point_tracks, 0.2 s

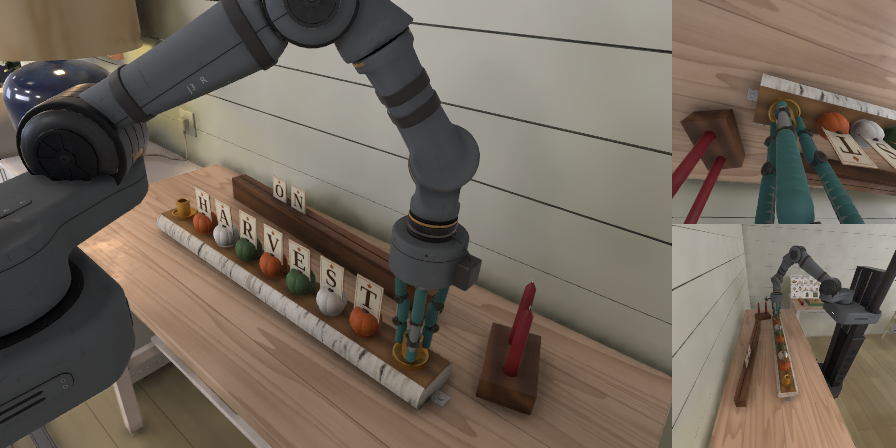R 117 180 693, -4 87 50, -96 11 -26, 29. Base. Camera 570, 3 -87 -49
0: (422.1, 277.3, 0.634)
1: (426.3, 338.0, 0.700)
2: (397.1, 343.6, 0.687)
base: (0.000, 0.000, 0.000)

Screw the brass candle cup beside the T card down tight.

0: (422.1, 277.0, 0.634)
1: (425.0, 342.9, 0.690)
2: (398.7, 338.5, 0.696)
